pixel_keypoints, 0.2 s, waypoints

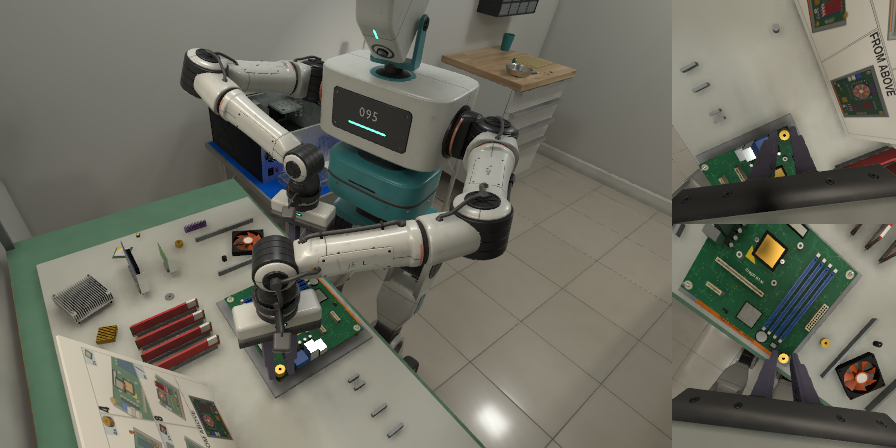R -78 84 914, -7 77 63, -91 -31 28, 23. L -99 255 701, -6 78 62, -94 17 -30, 22. Base. Camera 703, 7 -78 -63

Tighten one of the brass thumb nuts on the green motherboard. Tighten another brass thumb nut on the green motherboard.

R466492501472553507459552493 L442649501437719497450705503 B500500500
